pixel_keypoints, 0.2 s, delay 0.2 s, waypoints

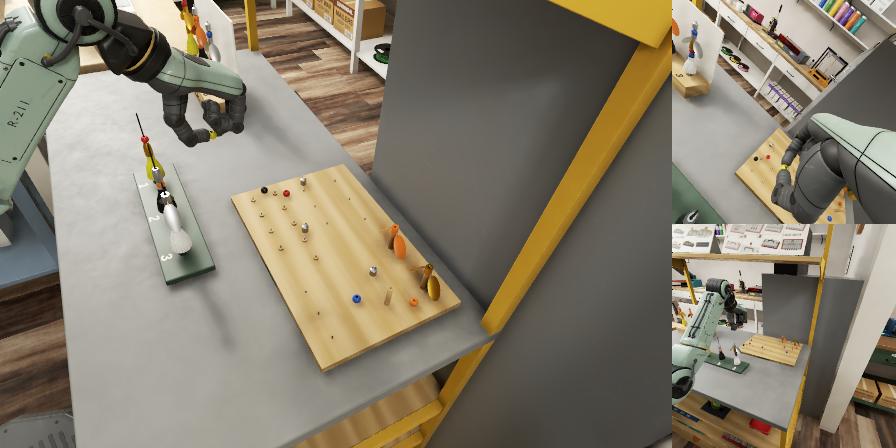R -187 -130 649, -3 69 72, 78 -44 45, 0, tips 22 42 128, 25 68 130, 8 54 76, -14 52 67. Base. Camera 570, 6 -70 -72

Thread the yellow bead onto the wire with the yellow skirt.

R309214536326330533335325530t501505498i501495497m500499500r500499500 B500500499
